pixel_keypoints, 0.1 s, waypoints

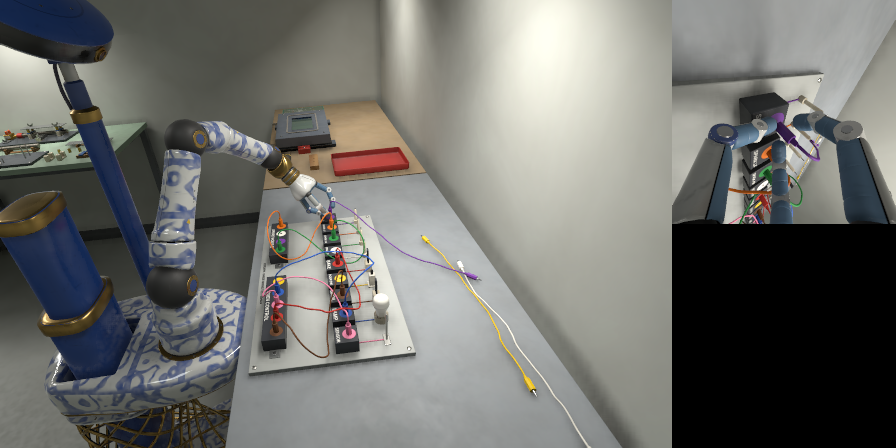R -25 -44 1296, 71 65 27, 65 -47 -59, 26, tips 0 -18 146, 21 8 144, -22 5 144. Base. Camera 702, -7 -85 -52

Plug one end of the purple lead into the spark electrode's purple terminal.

R464442501486486503497473499t500489504i499500500m501499500 B500499500
